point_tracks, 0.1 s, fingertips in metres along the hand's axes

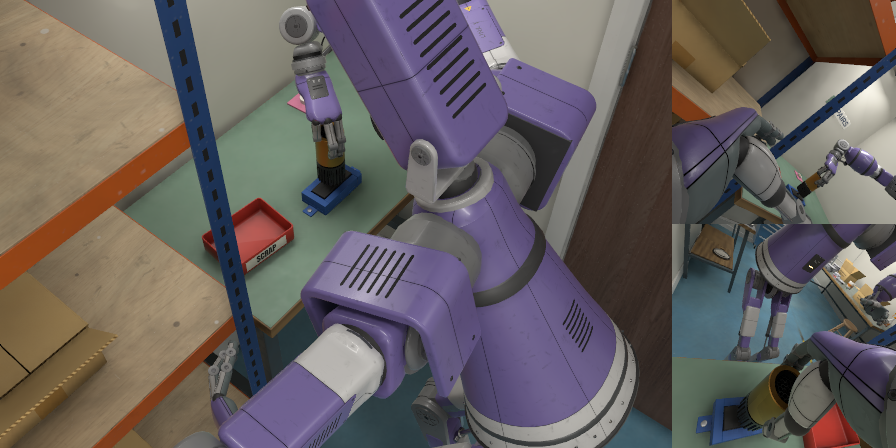R -13 -168 1457, 4 63 77, 29 73 -61, 66, tips 14 6 124, 23 87 125, 6 87 125, -10 40 66. L -98 204 1056, 47 -67 58, 88 40 -26, 96, tips 15 12 123, 21 -106 124, 4 -106 125, -13 -107 122. Base. Camera 1170, -3 -64 -77
0: (325.6, 89.6, 1.365)
1: (322.1, 122.6, 1.484)
2: (334.8, 151.9, 1.431)
3 thumb: (0.014, 0.006, 0.124)
4 index: (0.023, 0.087, 0.125)
5 middle: (0.006, 0.087, 0.125)
6 ring: (-0.010, 0.040, 0.066)
10: (217.7, 438.0, 0.987)
11: (301.1, 385.9, 1.041)
12: (230.9, 349.2, 1.071)
13 thumb: (0.015, 0.012, 0.123)
14 index: (0.021, -0.106, 0.124)
15 middle: (0.004, -0.106, 0.125)
16 ring: (-0.013, -0.107, 0.122)
base: (0.000, 0.000, 0.000)

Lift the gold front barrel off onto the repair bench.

0: (326.2, 89.3, 1.365)
1: (332.3, 121.9, 1.484)
2: (324.2, 152.6, 1.430)
3 thumb: (0.015, 0.006, 0.124)
4 index: (0.024, 0.086, 0.125)
6 ring: (-0.010, 0.040, 0.065)
10: (217.8, 438.0, 0.986)
11: (301.2, 385.9, 1.040)
12: (231.0, 349.1, 1.071)
